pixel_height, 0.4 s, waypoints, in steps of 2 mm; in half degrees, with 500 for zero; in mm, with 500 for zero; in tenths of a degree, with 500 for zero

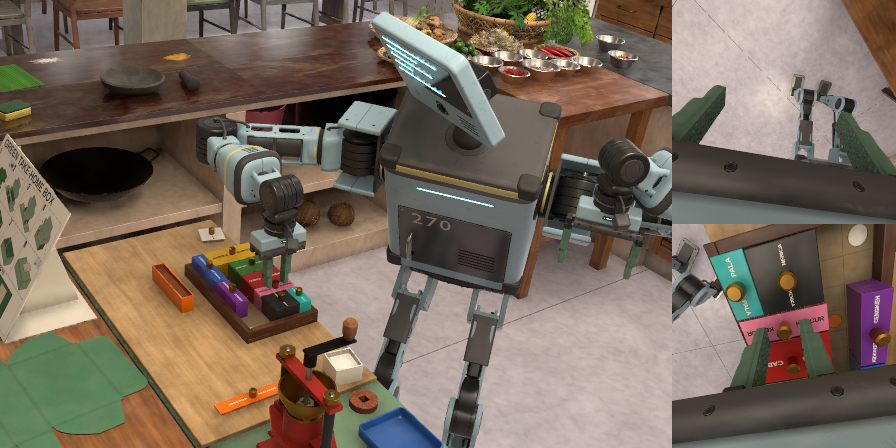R -38 987 1530, 1 100 0, -83 1 -56, 30. L 560 772 1336, -1 100 -1, -94 0 33, 110. Base. Camera 1875, 5 48 88, 100 -9 0

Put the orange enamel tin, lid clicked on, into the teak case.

R273278456500500500500 L594262552501500499500 B500500500
